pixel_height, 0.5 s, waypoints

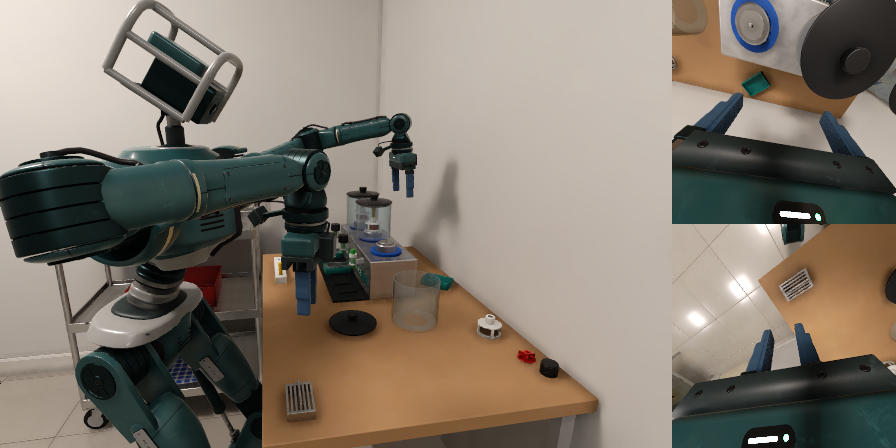R -46 274 566, 0 100 0, 16 0 99, 30. L 215 206 1229, 8 100 3, -21 -1 98, 108. Base. Camera 504, 0 25 97, 100 0 0

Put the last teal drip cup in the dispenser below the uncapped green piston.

R306301230500500500500 L434232173508433485500 B500500500
